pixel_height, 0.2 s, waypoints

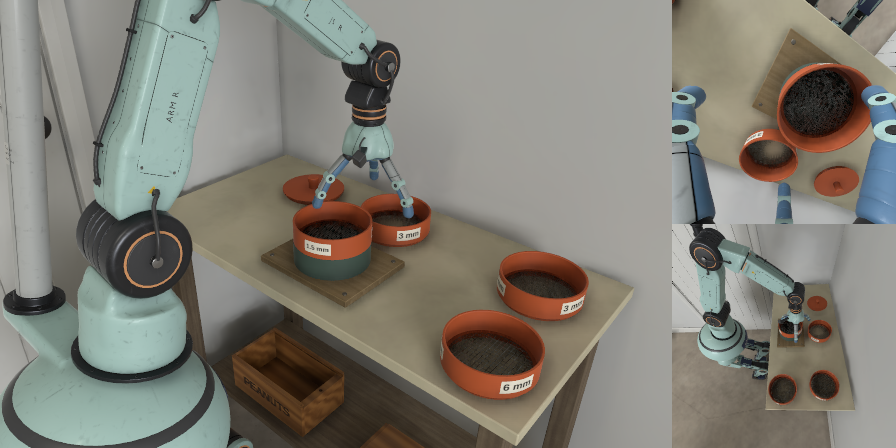R 57 496 962, 0 100 -1, -74 0 67, 142, tips 0 -94 139, 82 47 139, -81 47 139. Base. Camera 655, 0 50 87, 100 0 0

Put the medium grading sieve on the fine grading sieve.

R396201158500500499500t500500500i500500500m500500500 B500500500
